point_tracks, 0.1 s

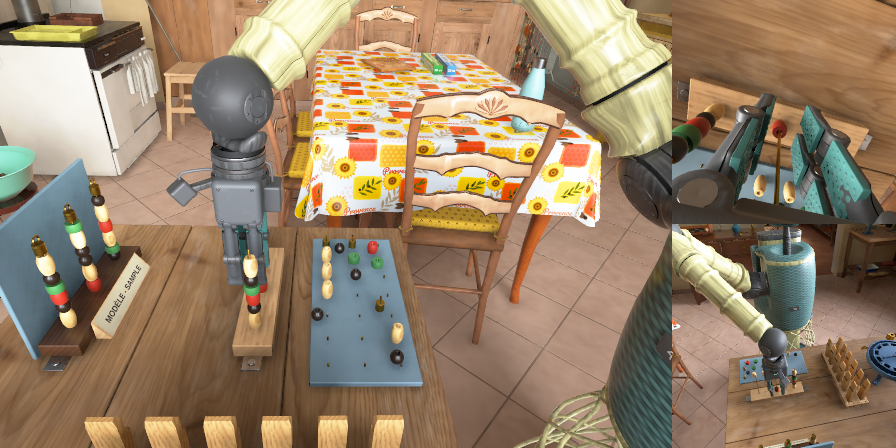R -121 56 588, -4 84 54, -3 -55 84, 28. Camera 427, 4 -84 -54
0: (240.8, 186.7, 0.523)
1: (245.4, 274.2, 0.568)
2: (250.2, 252.6, 0.608)

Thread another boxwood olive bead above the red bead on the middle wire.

0: (246.1, 186.5, 0.523)
1: (250.3, 274.0, 0.568)
2: (254.8, 252.5, 0.608)
